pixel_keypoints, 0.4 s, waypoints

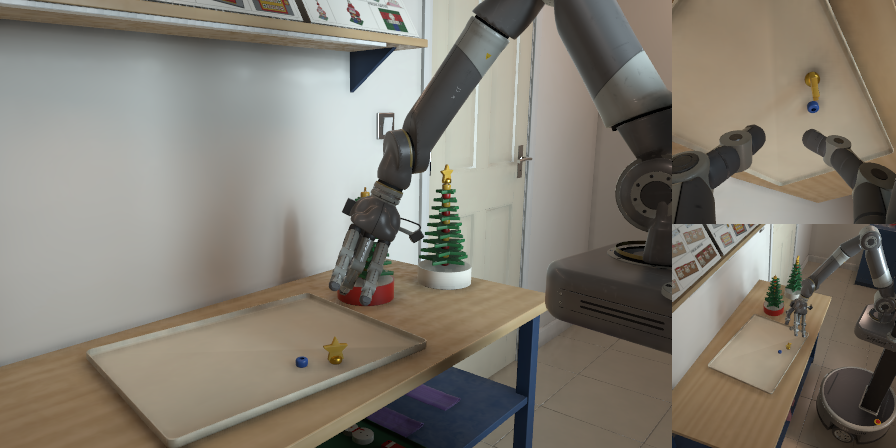R 21 112 1119, -41 90 13, 0 14 -99, 36, tips 0 -31 176, 30 122 159, 0 29 178, -30 125 157. Base. Camera 482, -1 -98 -20

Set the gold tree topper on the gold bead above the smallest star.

R525563471498639470501654463t500500500i500503497m500500500r500500500 B500500500
